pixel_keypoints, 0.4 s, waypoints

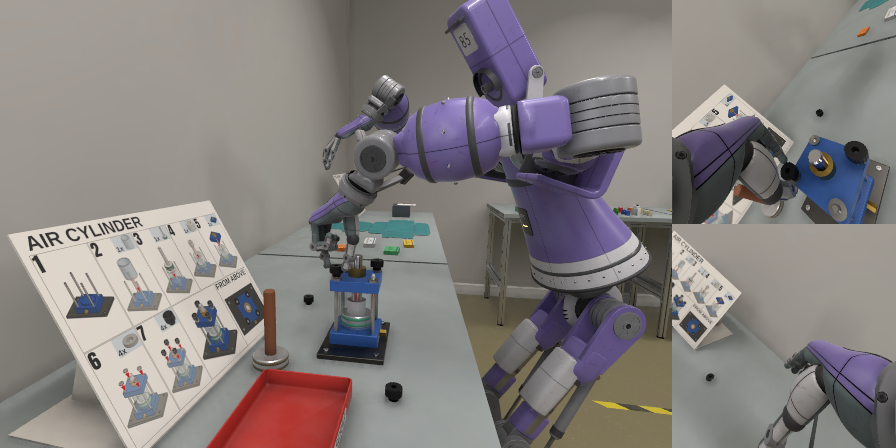R 36 -161 1094, 0 99 16, -100 -1 2, 96, tips 15 -12 123, 21 106 124, 4 106 125, -13 107 122. L 0 71 731, 0 99 15, 75 10 -65, 16, tips 15 -25 124, 15 -69 126, 6 -42 71, -10 -40 65. Base. Camera 350, 0 -99 -16

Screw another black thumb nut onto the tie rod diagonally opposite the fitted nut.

R512344500 L499459501510557515488556489t500499500i500501500m500499502r500500500 B500500500
